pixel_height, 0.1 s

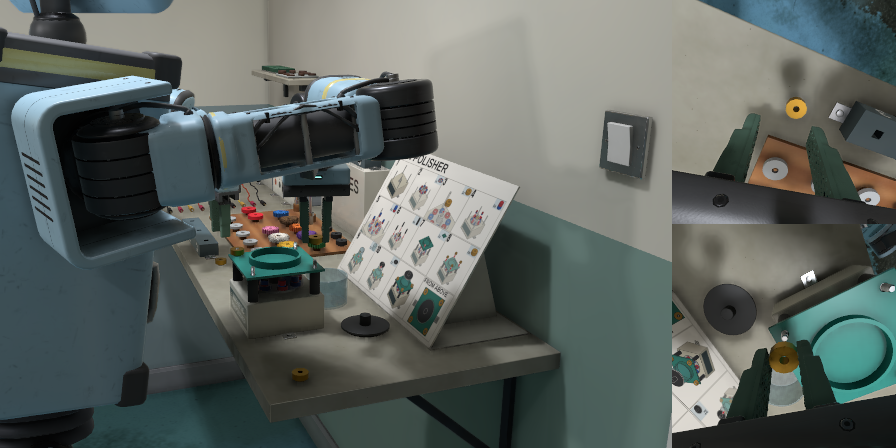R -32 358 1208, 0 100 0, -99 0 -12, 24. L -246 441 1532, 1 100 0, -50 1 87, 42. Base. Camera 529, 0 27 96, 100 -1 0

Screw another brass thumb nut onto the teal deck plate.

R315234171500500500494 L220238059500487500500 B500500500
